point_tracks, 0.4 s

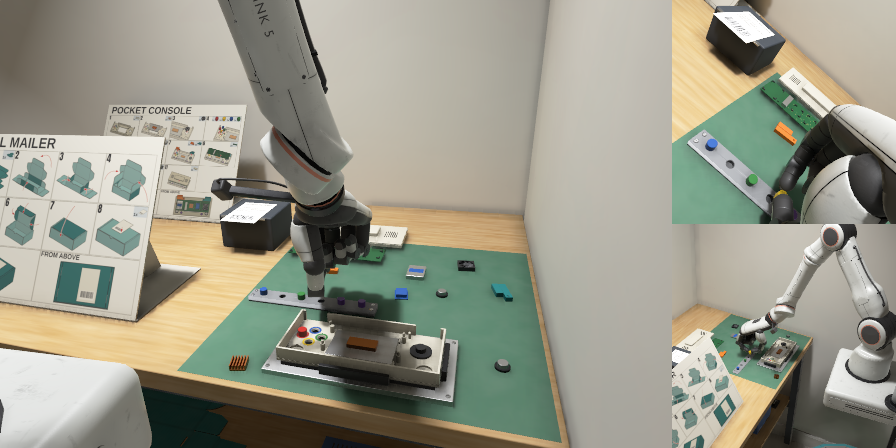R -24 101 738, 4 92 38, 14 -38 91, 0, tips 24 52 154, 26 80 157, 9 62 100, -14 58 89, -30 56 80. Base. Camera 1199, -4 -93 -36
0: (315.8, 216.4, 0.692)
1: (318.9, 289.6, 0.729)
2: (321.1, 283.2, 0.747)
3: (0.024, 0.052, 0.154)
4: (0.026, 0.080, 0.157)
5: (0.009, 0.062, 0.100)
6: (-0.014, 0.058, 0.089)
7: (-0.030, 0.056, 0.080)
base: (0.000, 0.000, 0.000)

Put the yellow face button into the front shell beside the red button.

0: (309.4, 221.5, 0.628)
1: (310.0, 303.1, 0.660)
2: (315.0, 296.6, 0.678)
3: (0.024, 0.053, 0.154)
4: (0.026, 0.078, 0.156)
6: (-0.015, 0.058, 0.089)
